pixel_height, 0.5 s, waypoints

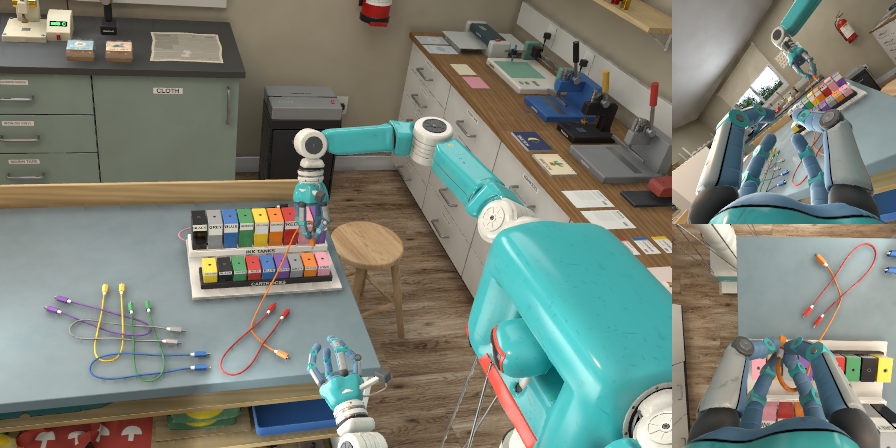R 54 927 1302, 11 92 -38, -85 28 45, 6, tips 0 -14 123, 8 0 122, 0 5 121, -8 0 121. L 102 937 942, -31 -25 92, 95 -1 32, 30, tips 0 22 124, 22 0 123, 0 -22 123, -22 0 123. Base. Camera 1123, 7 56 82, 99 -12 0

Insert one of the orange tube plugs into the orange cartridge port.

R309231140543501512494t500526482i465500468m500468469r533500471 L331354181500500500499t500500500i500500500m500500500r500500500 B500500500
